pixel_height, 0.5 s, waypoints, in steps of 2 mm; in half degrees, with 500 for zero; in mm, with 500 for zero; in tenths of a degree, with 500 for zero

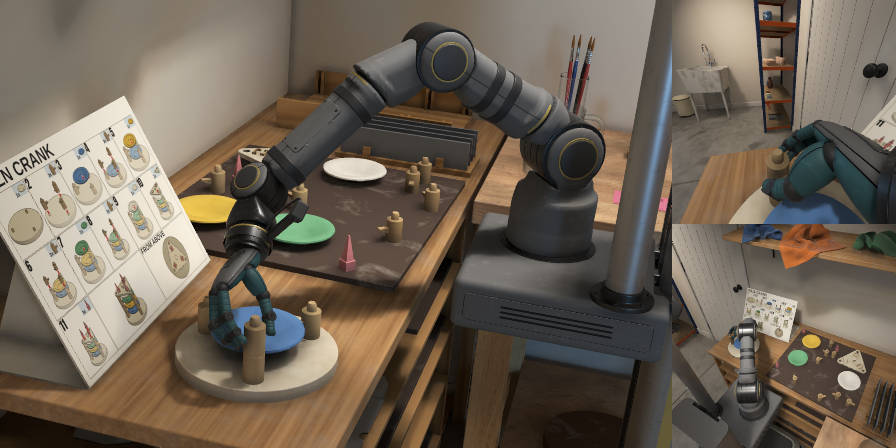R -65 642 1164, 44 72 -53, -76 -1 -65, 35, tips 12 16 104, 17 63 106, 3 63 106. Base. Camera 1589, 2 39 92, 100 -6 0

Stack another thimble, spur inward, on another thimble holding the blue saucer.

R270278499503490502505t501498500i500503500m501503500 B500500500
